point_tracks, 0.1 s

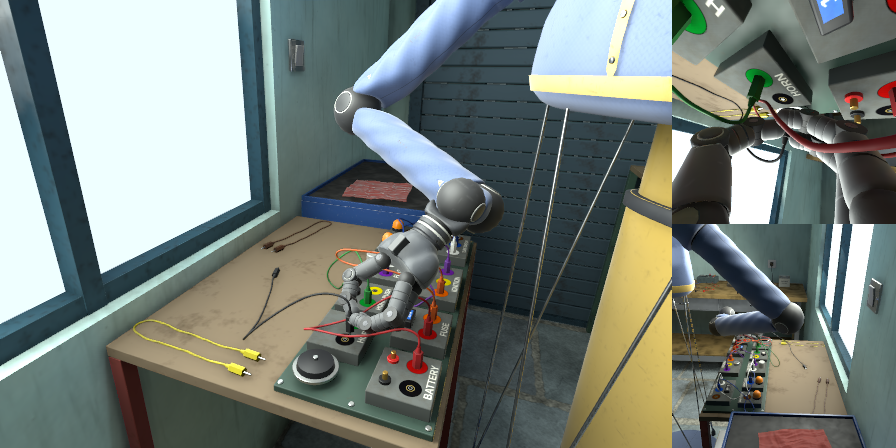R 26 155 646, -68 73 -5, 51 43 -75, 0, tips 0 -10 159, 15 0 158, -15 17 162. Base. Camera 453, 1 -93 -36
0: (401.1, 264.1, 0.651)
1: (347.9, 315.1, 0.653)
2: (354.6, 322.6, 0.638)
3: (0.000, -0.010, 0.159)
4: (0.015, 0.000, 0.158)
5: (-0.015, 0.017, 0.162)
base: (0.000, 0.000, 0.000)

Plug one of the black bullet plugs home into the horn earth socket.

0: (401.5, 265.5, 0.658)
1: (346.9, 314.1, 0.659)
2: (353.4, 321.7, 0.644)
3: (0.000, 0.006, 0.148)
4: (0.015, -0.008, 0.152)
5: (-0.015, -0.001, 0.152)
